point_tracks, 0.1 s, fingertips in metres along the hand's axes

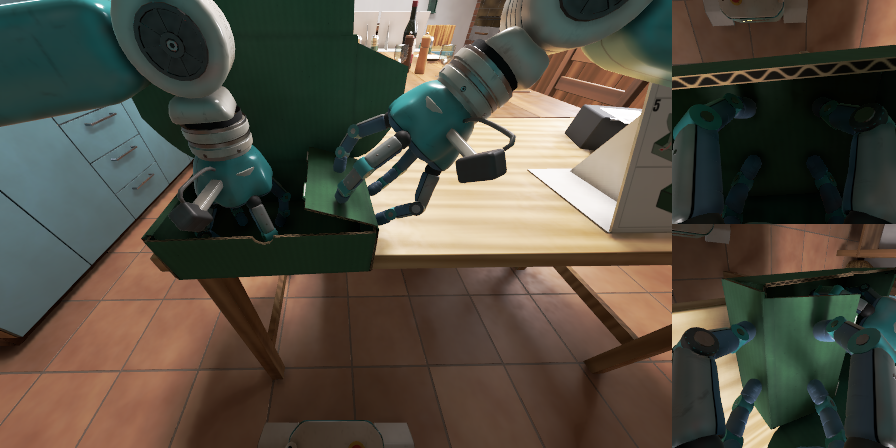R 32 -41 273, -62 56 54, -57 -80 17, 67, tips 0 -40 123, 41 0 123, 0 41 123, -39 0 123. L -116 12 321, 1 73 69, -73 47 -49, 66, tips 0 40 123, 39 0 123, 0 -40 123, -40 0 123. Base. Head 0 43. Camera 1013, 0 -73 -68
0: (449.6, 106.1, 0.208)
1: (382.7, 217.7, 0.266)
2: (340.3, 162.2, 0.281)
3 thumb: (0.000, -0.040, 0.123)
4 index: (0.041, 0.000, 0.123)
5 middle: (0.000, 0.041, 0.123)
6 ring: (-0.039, 0.000, 0.123)
10: (225.5, 152.8, 0.238)
11: (224.8, 247.5, 0.300)
12: (279.8, 217.9, 0.342)
13 thumb: (0.000, 0.040, 0.123)
14 index: (0.039, 0.000, 0.123)
15 middle: (0.000, -0.040, 0.123)
16 ring: (-0.040, 0.000, 0.123)
base: (0.000, 0.000, 0.000)
head: (0.001, 0.750)

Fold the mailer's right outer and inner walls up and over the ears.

0: (431.2, 103.2, 0.205)
1: (381.0, 219.4, 0.269)
2: (335.4, 169.6, 0.289)
4 index: (0.040, 0.000, 0.123)
6 ring: (-0.040, 0.000, 0.123)
10: (226.9, 160.6, 0.243)
11: (225.2, 252.8, 0.303)
12: (280.1, 223.0, 0.346)
14 index: (0.046, 0.000, 0.124)
16 ring: (-0.037, 0.000, 0.123)
head: (0.000, 0.749)
